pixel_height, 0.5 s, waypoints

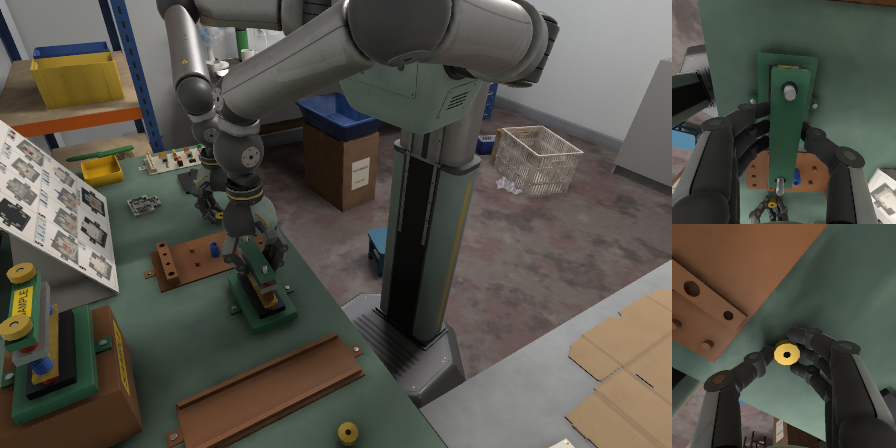R -291 582 856, -5 100 1, -97 -5 23, 27, tips 0 -20 144, 23 13 145, 0 25 148, -23 13 145. L -149 503 576, 1 100 -1, -87 0 -49, 28, tips 0 24 146, 23 -22 147, 0 -22 148, -23 -22 147. Base. Camera 600, 0 58 81, 100 0 0

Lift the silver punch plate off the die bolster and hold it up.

R218200062500535500513t500490500i500514501m500504499r500514502 L255263097500500500483t500462477i500521491m500522490r500521491 B500500500
